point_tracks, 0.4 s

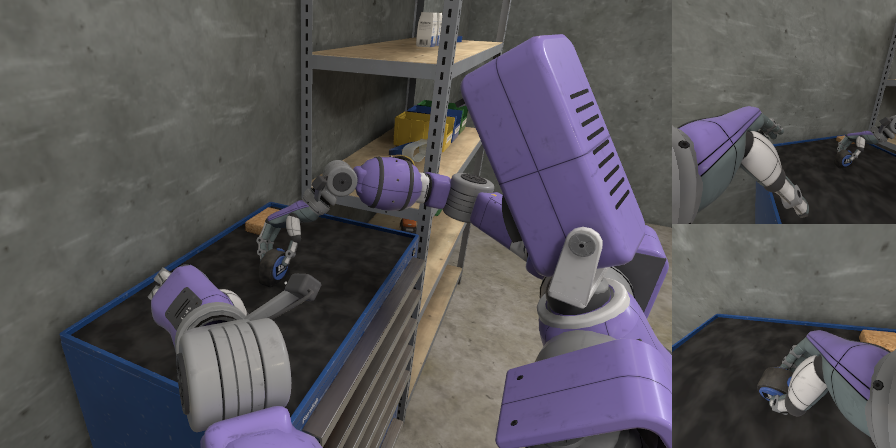R -131 74 958, -20 97 -15, -90 -12 42, 36, tips 15 20 124, 21 71 126, 4 71 125, -13 69 121. L -136 98 536, 7 30 95, 82 53 -23, 96, tips 15 12 123, 21 -106 124, 4 -106 125, -13 -107 122. Camera 1497, 3 -90 -44
0: (286.0, 203.7, 0.976)
1: (285.1, 259.5, 0.947)
2: (263.2, 255.5, 0.970)
3: (0.015, 0.020, 0.124)
4: (0.021, 0.071, 0.126)
5: (0.004, 0.071, 0.125)
6: (-0.013, 0.069, 0.121)
10: (181.3, 288.5, 0.421)
11: (258.9, 332.8, 0.522)
12: (185.8, 277.4, 0.549)
13: (0.015, 0.012, 0.123)
14: (0.021, -0.106, 0.124)
15: (0.004, -0.106, 0.125)
16: (-0.013, -0.107, 0.122)

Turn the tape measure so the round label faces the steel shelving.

0: (294.9, 201.1, 0.968)
1: (291.9, 259.5, 0.925)
2: (259.2, 247.1, 0.987)
3: (0.015, -0.004, 0.124)
4: (0.021, 0.098, 0.126)
5: (0.004, 0.097, 0.125)
6: (-0.012, 0.095, 0.122)
10: (181.2, 288.6, 0.421)
11: (258.9, 332.9, 0.522)
12: (185.8, 277.4, 0.549)
